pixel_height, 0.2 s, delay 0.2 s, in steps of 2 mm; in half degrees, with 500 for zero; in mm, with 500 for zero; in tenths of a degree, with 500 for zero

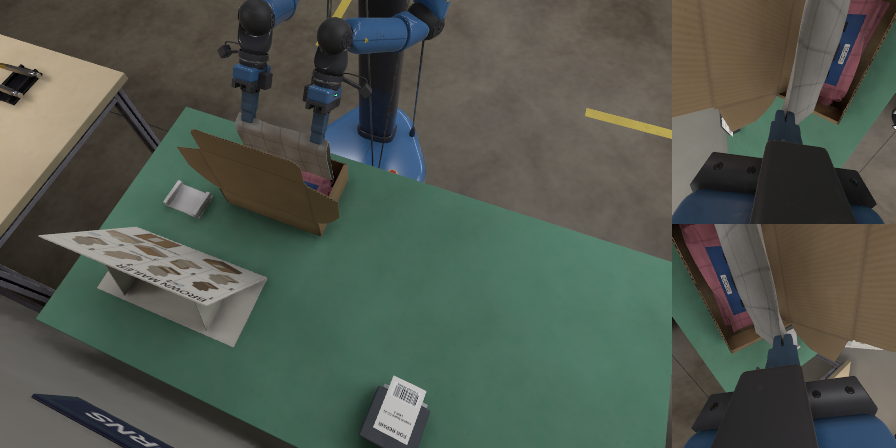R -258 799 675, -23 81 -54, -31 -59 -75, 2. L -87 799 605, -23 81 -55, 31 59 75, 2. Base. Camera 1850, -5 90 43, 100 5 0

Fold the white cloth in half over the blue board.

R246121521500500500498 L314142521500500500498 B500500500
